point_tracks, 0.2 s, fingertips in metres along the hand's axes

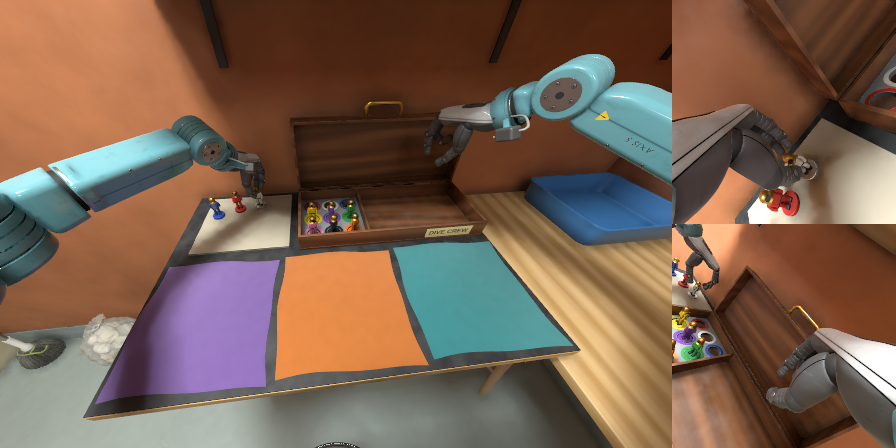R 218 -154 499, -16 53 83, -52 -76 38, 11, tips 15 28 124, 16 65 125, 7 44 74. L -222 -97 626, 1 67 74, -13 74 -66, 27, tips 15 -26 124, 21 -68 125, 4 -68 125. Base. Head -3 43. Camera 426, 0 -73 -68
0: (468.4, 100.7, 0.399)
1: (437.8, 158.1, 0.493)
2: (428.3, 149.3, 0.505)
3 thumb: (0.015, 0.028, 0.124)
4 index: (0.016, 0.065, 0.125)
5 middle: (0.007, 0.044, 0.074)
10: (242.1, 149.1, 0.537)
11: (252.6, 193.8, 0.611)
12: (258.6, 183.1, 0.642)
13 thumb: (0.015, -0.026, 0.124)
14 index: (0.021, -0.068, 0.125)
15 middle: (0.004, -0.068, 0.125)
base: (0.000, 0.000, 0.000)
head: (-0.051, 0.750)

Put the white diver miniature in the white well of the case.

0: (468.4, 100.7, 0.399)
1: (437.8, 158.2, 0.493)
2: (428.3, 149.3, 0.505)
4 index: (0.015, 0.064, 0.125)
5 middle: (0.007, 0.044, 0.073)
10: (242.2, 149.0, 0.537)
11: (253.2, 192.8, 0.613)
12: (258.2, 184.0, 0.639)
13 thumb: (0.015, -0.031, 0.124)
14 index: (0.021, -0.064, 0.125)
15 middle: (0.004, -0.064, 0.125)
head: (-0.051, 0.747)
